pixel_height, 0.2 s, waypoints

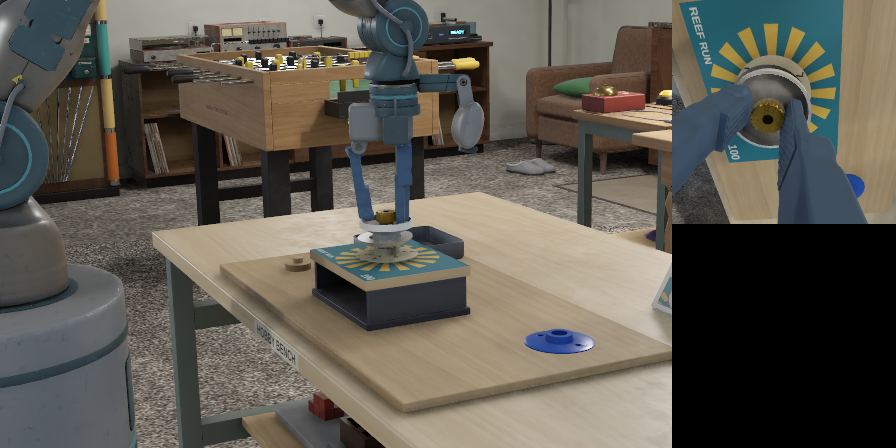R 69 320 1469, -1 100 0, 100 1 0, 29. Camera 460, -1 22 98, 100 4 0

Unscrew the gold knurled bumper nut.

R394213140500500500471
